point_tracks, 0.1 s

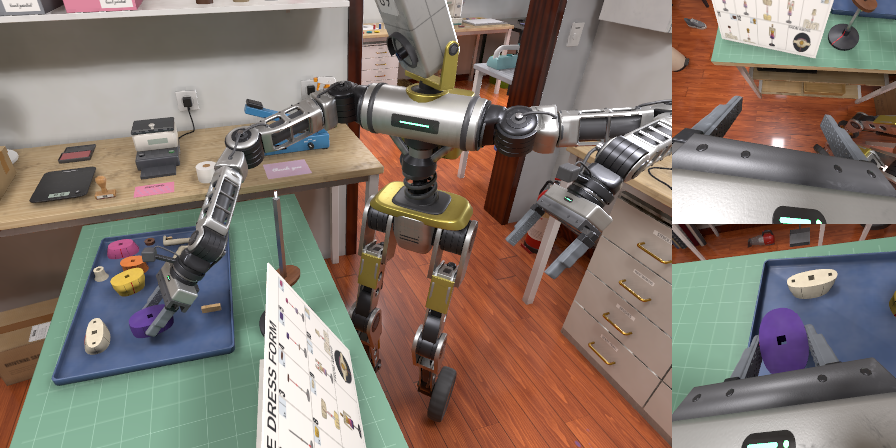R -398 206 913, -62 78 11, -49 -49 72, 57. L 348 52 753, -60 76 23, -18 -41 89, 110. Base. Camera 751, 0 -83 -56
0: (181.7, 276.0, 0.900)
1: (152.6, 330.8, 0.885)
2: (146.4, 307.6, 0.941)
10: (581.2, 199.6, 0.726)
11: (511.2, 236.2, 0.812)
12: (555.0, 271.2, 0.695)
base: (0.000, 0.000, 0.000)

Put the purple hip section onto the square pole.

0: (187.3, 252.9, 0.904)
1: (159.5, 307.2, 0.890)
2: (152.2, 287.2, 0.941)
10: (581.2, 199.5, 0.726)
11: (511.2, 236.1, 0.812)
12: (555.0, 271.0, 0.695)
